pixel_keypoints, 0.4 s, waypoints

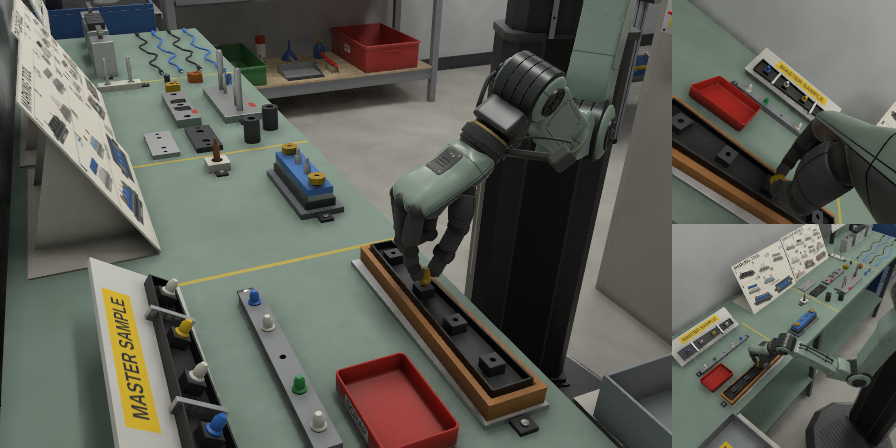R 118 56 859, -7 89 46, -92 12 -37, 0, tips 20 43 148, 22 70 150, 8 54 76, -13 51 67. Base. Camera 1416, 0 -88 -48

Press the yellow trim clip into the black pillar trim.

R600448507596569507580574506t501514496i502487495m500499500r500500500 B500500500
